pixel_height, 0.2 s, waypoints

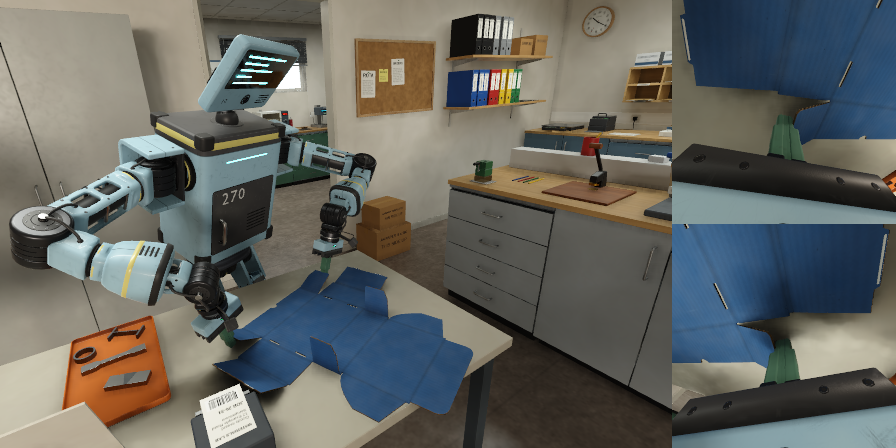R -298 578 727, 7 97 25, -55 25 -80, 0. L -69 577 1058, -20 97 -16, -55 -25 -80, 0. Base. Camera 607, -2 35 94, 100 5 0

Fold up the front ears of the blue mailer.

R244318060517500489500 L313273061483501512500 B500500500
